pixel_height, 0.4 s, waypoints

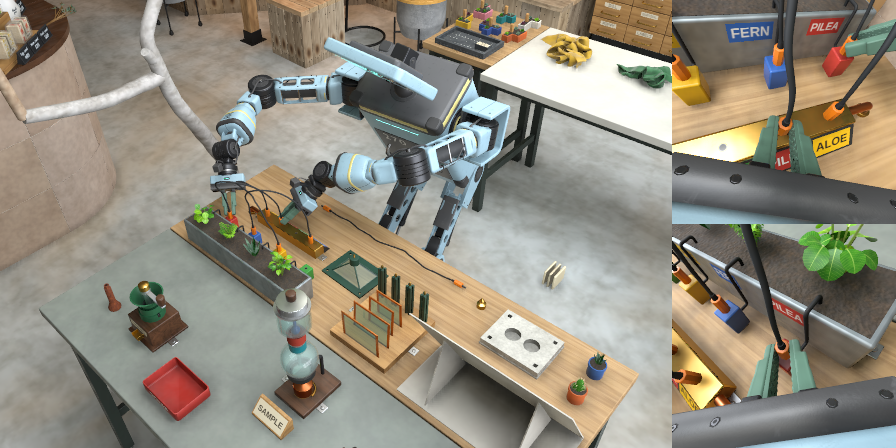R -416 1380 1650, 5 66 -75, -100 0 -7, 14. L -236 1387 1614, -72 66 -23, -30 1 95, 14. Base. Camera 1445, -3 66 75, 100 5 0

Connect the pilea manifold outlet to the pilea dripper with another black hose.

R229210065500500500514 L283218058500501500514 B500500500
